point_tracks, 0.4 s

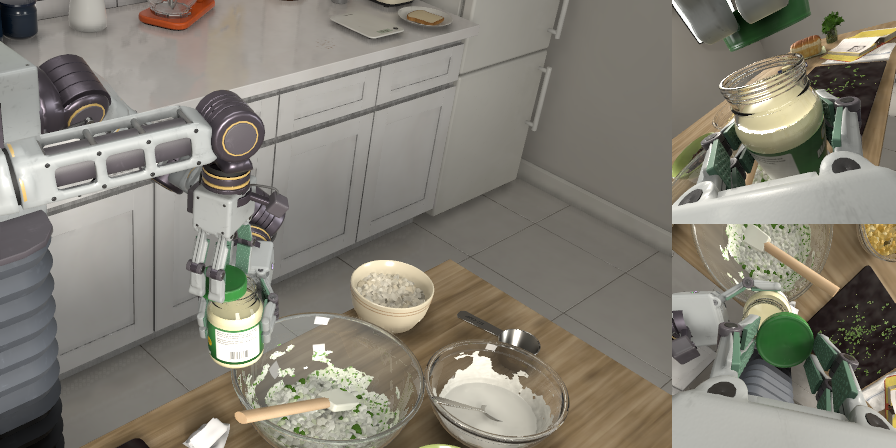R -162 70 1264, -11 84 52, -36 46 -81, 69. L -151 150 1339, -8 74 -67, -100 -7 4, 80. Camera 1050, 11 -84 -53
0: (223.9, 199.4, 1.201)
1: (234.2, 257.0, 1.300)
2: (204.8, 288.9, 1.227)
10: (245.6, 262.1, 1.420)
11: (200.5, 321.0, 1.341)
12: (267.3, 326.2, 1.337)

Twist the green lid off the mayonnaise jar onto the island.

0: (220.7, 201.5, 1.204)
1: (238.6, 265.1, 1.292)
2: (194.7, 283.8, 1.242)
10: (271.1, 238.1, 1.464)
11: (244.0, 304.9, 1.396)
12: (301.9, 296.3, 1.387)
